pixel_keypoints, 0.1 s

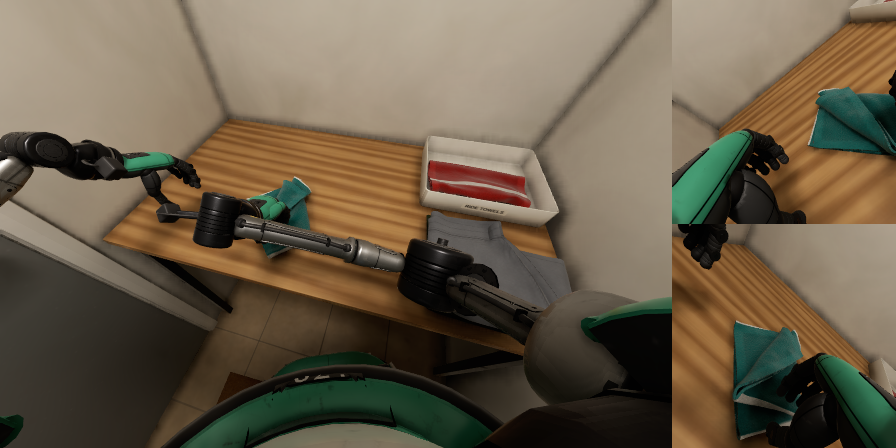R -163 16 528, 0 56 83, 12 -82 56, 32, tips 15 24 124, 20 70 125, 4 70 125, -12 70 121, -28 73 110. L -362 -72 532, 8 58 81, -37 78 -51, 58, tips 14 -10 124, 21 -83 125, 4 -83 125, -13 -83 121, -28 -86 110. Base. Head -7 49. Camera 529, -1 -60 -80

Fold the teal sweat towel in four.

R418471535430530532435507523t500504500i501496500m500495500r500496500l500495500 L309390501335473497360436504t500500500i500501500m500500500l500501500
